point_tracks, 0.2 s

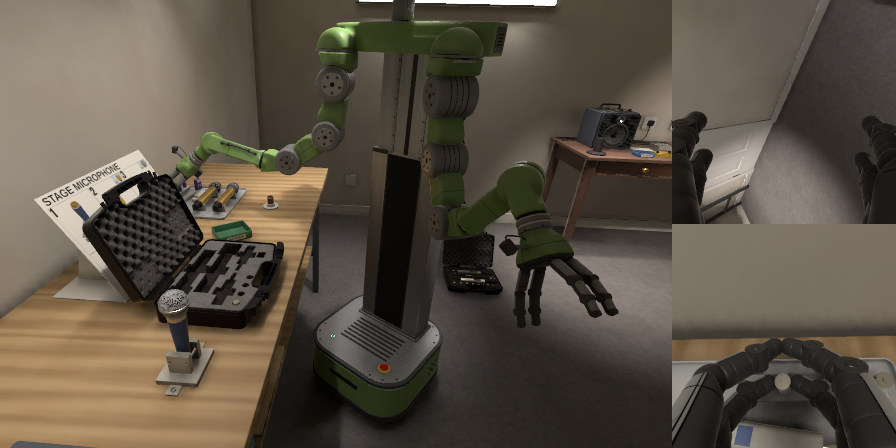R -648 -156 1486, -75 57 34, 7 -44 90, 0, tips 18 -8 146, 18 5 147, -18 12 146, -18 -15 146. L 390 157 652, 11 94 -33, -32 35 88, 126, tips 18 74 147, 18 -74 147, -18 -74 147, -18 74 147. Base. Camera 590, 3 -90 -44
0: (189.3, 164.3, 1.446)
1: (169.3, 184.3, 1.477)
2: (171.6, 182.5, 1.495)
3: (0.018, -0.008, 0.146)
4: (0.018, 0.005, 0.147)
5: (-0.018, 0.012, 0.146)
6: (-0.018, -0.015, 0.146)
10: (539.9, 247.2, 0.692)
11: (527.6, 318.9, 0.717)
12: (599.9, 307.3, 0.588)
13: (0.018, 0.074, 0.147)
14: (0.018, -0.074, 0.147)
15: (-0.018, -0.074, 0.147)
16: (-0.018, 0.074, 0.147)
base: (0.000, 0.000, 0.000)

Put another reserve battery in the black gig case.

0: (188.6, 159.9, 1.438)
1: (168.5, 180.0, 1.469)
2: (170.9, 178.3, 1.487)
3: (0.018, -0.005, 0.146)
4: (0.018, 0.001, 0.145)
5: (-0.018, 0.008, 0.145)
6: (-0.018, -0.011, 0.145)
10: (539.9, 247.1, 0.692)
11: (527.5, 318.8, 0.717)
12: (599.8, 307.3, 0.588)
